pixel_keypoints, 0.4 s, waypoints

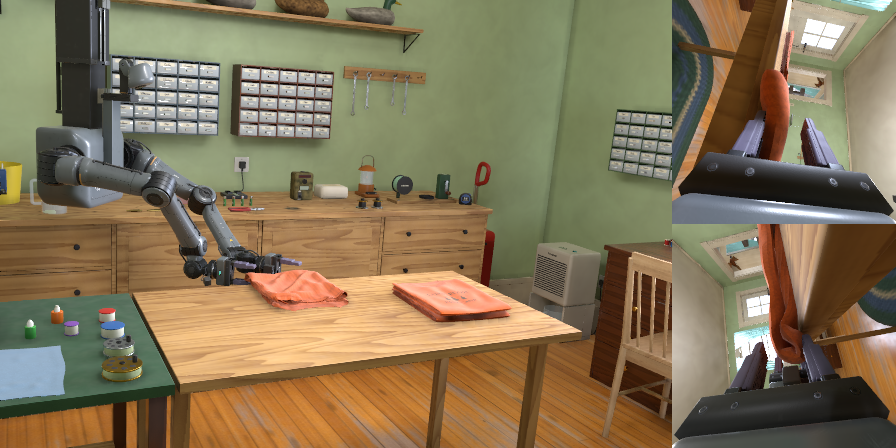R -296 178 2348, 98 11 -16, -8 97 22, 50. L -141 173 2421, 94 14 -32, 7 -97 -21, 50. Base. Camera 692, 7 -98 -20

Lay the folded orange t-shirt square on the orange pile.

R383569502415564502414587501 L431563503460559503459582502 B500500500
